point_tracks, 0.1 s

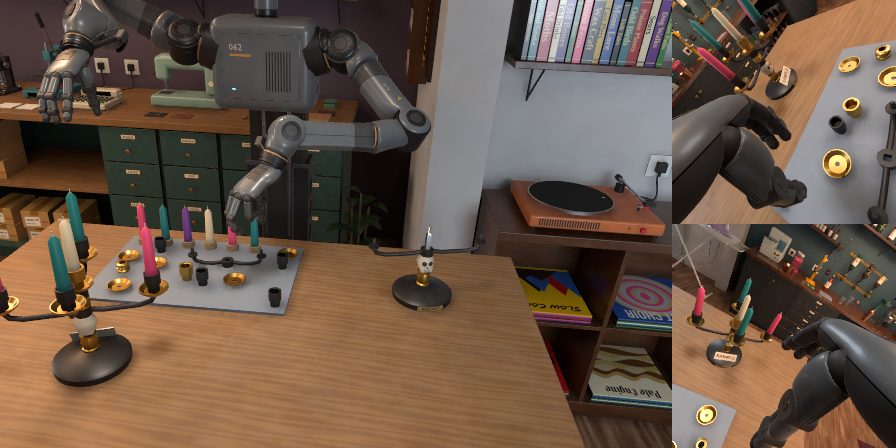R -544 -236 1120, 8 95 29, -18 30 -94, 96, tips 17 -13 122, 29 106 123, 6 107 125, -18 107 121. L -197 -3 1190, -4 90 43, 66 -30 69, 52, tips 17 -13 124, 27 -80 125, 6 -81 124, -13 -40 66. Camera 1557, 3 -90 -44
0: (66.4, 52.7, 1.086)
1: (95.5, 109.3, 1.175)
2: (60.9, 114.7, 1.066)
3: (0.017, -0.013, 0.122)
4: (0.029, 0.106, 0.123)
5: (0.006, 0.107, 0.125)
6: (-0.018, 0.107, 0.121)
10: (246.1, 171.5, 1.138)
11: (259.7, 217.1, 1.214)
12: (235.1, 226.5, 1.165)
13: (0.017, -0.013, 0.124)
14: (0.027, -0.080, 0.125)
15: (0.006, -0.081, 0.124)
16: (-0.013, -0.040, 0.066)

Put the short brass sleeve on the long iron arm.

0: (66.3, 52.8, 1.086)
1: (95.5, 109.3, 1.175)
2: (61.0, 114.8, 1.066)
10: (221.6, 174.1, 1.144)
11: (237.3, 219.6, 1.219)
12: (210.4, 228.2, 1.174)
13: (0.017, -0.012, 0.124)
14: (0.026, -0.081, 0.125)
